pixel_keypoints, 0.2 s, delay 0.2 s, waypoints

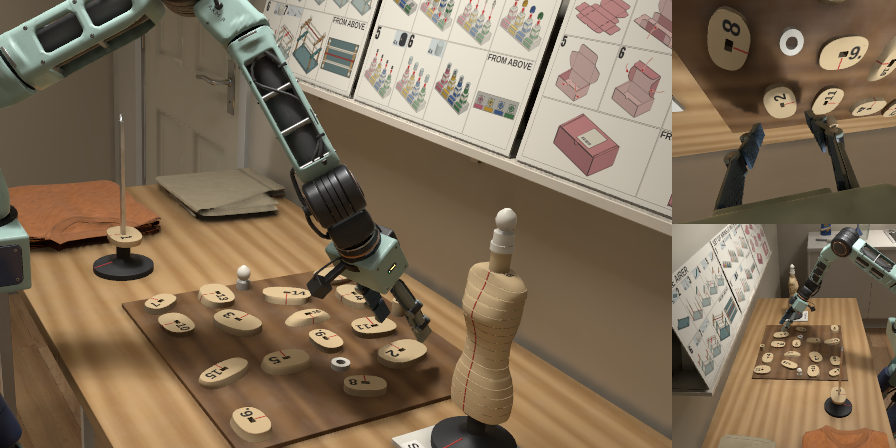R 98 146 1274, 36 65 67, -70 -28 65, 72. Base. Camera 634, 7 -94 -33

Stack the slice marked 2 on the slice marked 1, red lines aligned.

R539594516586678516542647515
